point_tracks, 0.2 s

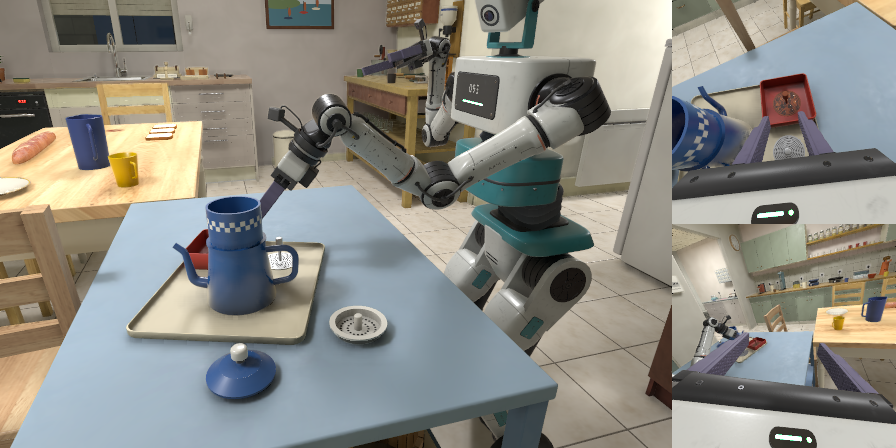R 130 -487 1328, -81 38 -44, -48 -2 88, 128. L -164 -12 877, -60 71 35, 10 -37 92, 52. Camera 1254, 0 -93 -38
0: (406.7, 55.0, 1.381)
1: (392.2, 55.8, 1.263)
2: (364.5, 70.4, 1.393)
10: (287.4, 172.2, 0.835)
11: (258.5, 211.0, 0.910)
12: (248.8, 224.0, 0.844)

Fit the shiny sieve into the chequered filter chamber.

0: (406.7, 55.1, 1.381)
1: (392.2, 55.9, 1.264)
2: (364.5, 70.5, 1.393)
10: (306.0, 174.8, 0.832)
11: (275.6, 214.1, 0.907)
12: (267.9, 227.4, 0.840)
